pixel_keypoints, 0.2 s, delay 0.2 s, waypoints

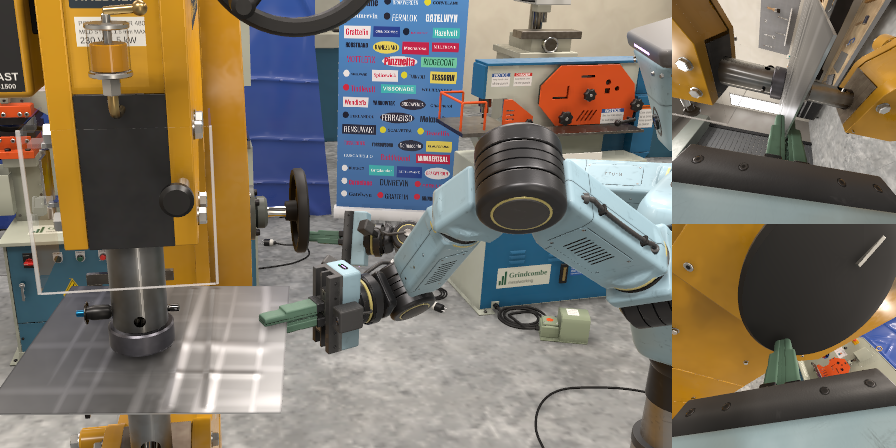R -52 26 1563, -97 -5 23, 7 -99 7, 0. L -84 126 952, -87 16 -47, -1 94 35, 1. Camera 1647, 1 -94 -35

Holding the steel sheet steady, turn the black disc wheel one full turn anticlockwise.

R520489523465492523467478523 L512617499431656500431638502
